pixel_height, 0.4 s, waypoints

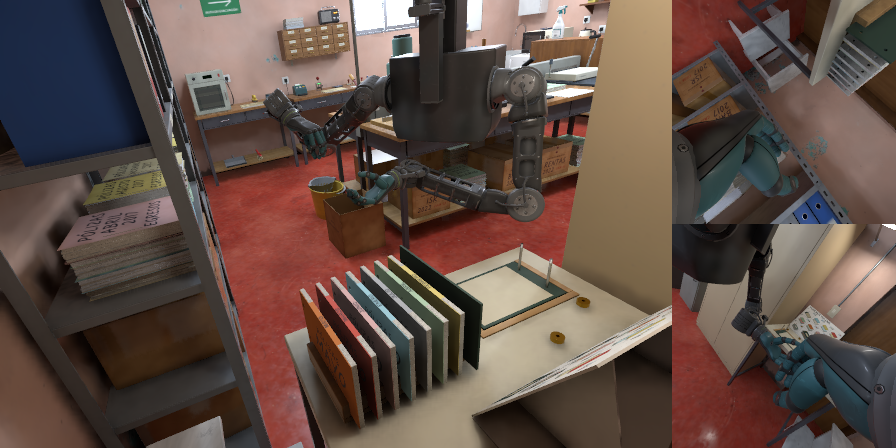R -103 337 1193, 16 98 -15, 72 -22 -66, 14, tips 15 32 124, 24 61 125, 6 61 125, -10 40 66. L 18 386 1007, -67 -61 -42, 47 -79 40, 39, tips 15 -20 124, 21 -74 126, 4 -74 125, -12 -75 122. Base. Camera 569, -6 45 89, 99 12 0

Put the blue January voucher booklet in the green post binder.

R317154231500500500501t500500500i500500500m500500500r500500500 L357183182500500500500t500500500i500500500m500500500r500500500 B535477646
